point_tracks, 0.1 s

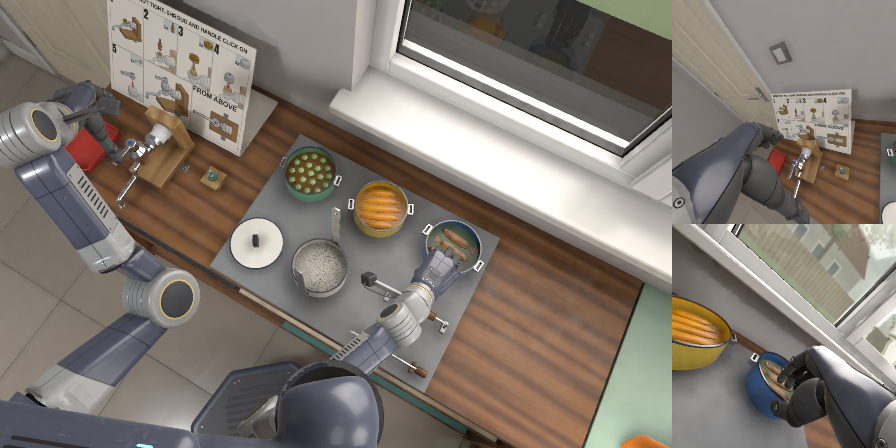R 223 89 1131, 25 -1 97, 56 -81 -16, 23, tips 15 28 125, 21 66 126, 4 66 125, -12 67 122, -27 68 109. L -385 -167 851, 13 25 96, 28 92 -28, 96, tips 15 12 123, 21 -106 124, 4 -106 125, -13 -107 122, -28 -104 102. Base. Camera 1175, 1 -33 -94
0: (429.6, 267.2, 1.015)
1: (427.6, 269.6, 1.134)
2: (438.8, 254.4, 1.128)
3: (0.015, 0.028, 0.125)
4: (0.021, 0.066, 0.126)
5: (0.004, 0.066, 0.125)
6: (-0.012, 0.067, 0.122)
7: (-0.027, 0.068, 0.109)
10: (64.5, 90.0, 0.736)
11: (115.5, 155.5, 0.835)
12: (105.1, 97.0, 0.868)
13: (0.015, 0.012, 0.123)
14: (0.021, -0.106, 0.124)
15: (0.004, -0.106, 0.125)
16: (-0.013, -0.107, 0.122)
17: (-0.028, -0.104, 0.102)
base: (0.000, 0.000, 0.000)

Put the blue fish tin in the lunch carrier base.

0: (428.8, 268.7, 1.027)
1: (426.9, 270.8, 1.147)
2: (438.1, 255.8, 1.140)
3: (0.015, 0.027, 0.125)
6: (-0.012, 0.066, 0.122)
10: (64.7, 89.9, 0.736)
11: (115.5, 155.4, 0.835)
12: (105.1, 97.0, 0.868)
